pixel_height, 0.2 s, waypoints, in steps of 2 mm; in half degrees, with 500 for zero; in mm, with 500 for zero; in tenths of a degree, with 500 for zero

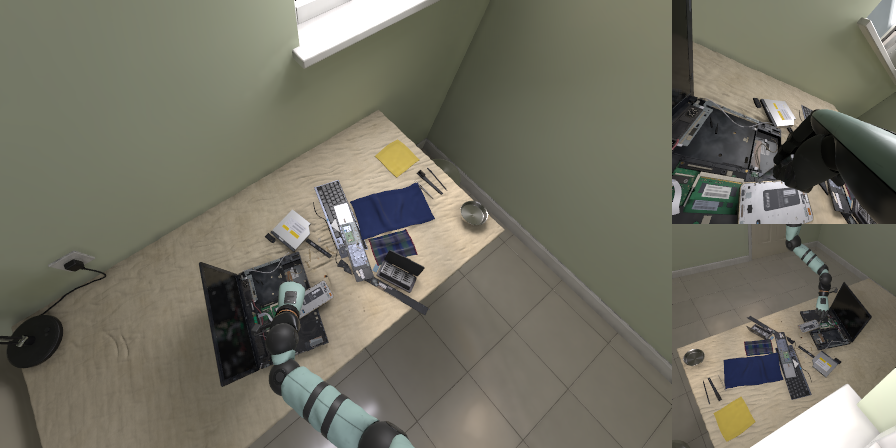R -149 895 114, -2 100 8, -2 -8 100, 0, tips 14 38 124, 21 53 126, 5 51 124, -12 43 55, -28 40 51. Base. Camera 1777, 0 93 38, 100 0 0

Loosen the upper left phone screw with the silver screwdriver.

R291294440497610509500t501516493i499489495m500495498r500499501l500499501 B500500500
